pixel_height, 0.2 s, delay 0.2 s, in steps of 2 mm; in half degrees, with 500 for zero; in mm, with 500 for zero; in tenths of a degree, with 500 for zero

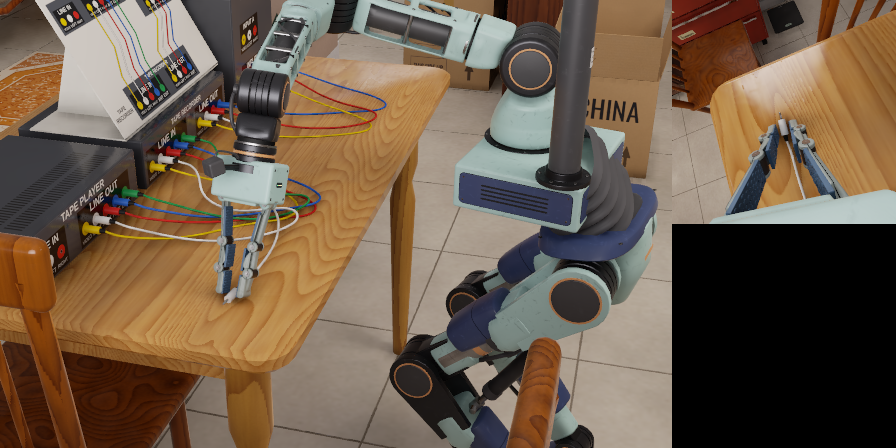R -160 787 1298, -17 91 -38, -91 0 41, 21. Base. Camera 1571, -1 47 88, 100 1 0

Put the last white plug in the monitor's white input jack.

R234282390501500500485 B500500500
